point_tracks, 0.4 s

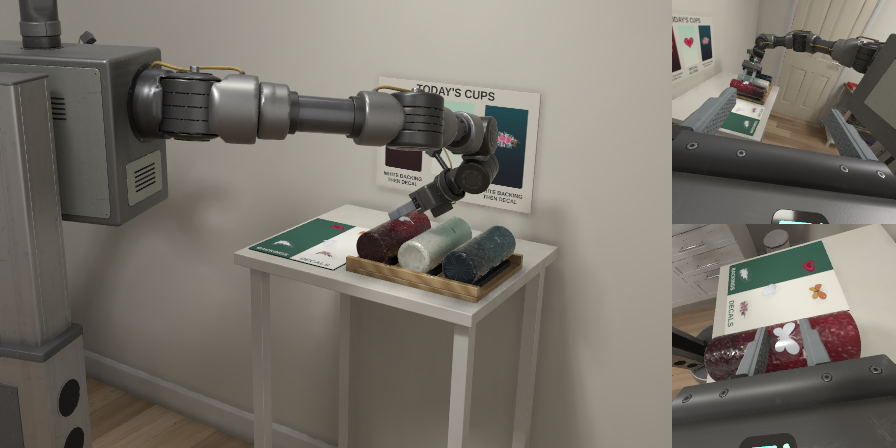R 138 -25 1835, -69 39 61, 56 -25 79, 38. L -458 -307 1877, 88 22 -42, -47 25 -85, 110. Base. Camera 640, 1 -95 -31
0: (442.3, 188.4, 1.762)
1: (392.6, 214.6, 1.813)
2: (405.9, 208.1, 1.858)
10: (85.4, 75.2, 1.928)
11: (106.3, 86.6, 1.822)
12: (146.2, 80.1, 1.932)
base: (0.000, 0.000, 0.000)

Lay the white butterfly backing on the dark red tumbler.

0: (442.3, 188.6, 1.763)
1: (391.2, 215.5, 1.808)
2: (407.4, 207.5, 1.864)
10: (85.3, 75.3, 1.928)
11: (106.1, 86.7, 1.822)
12: (146.0, 80.1, 1.932)
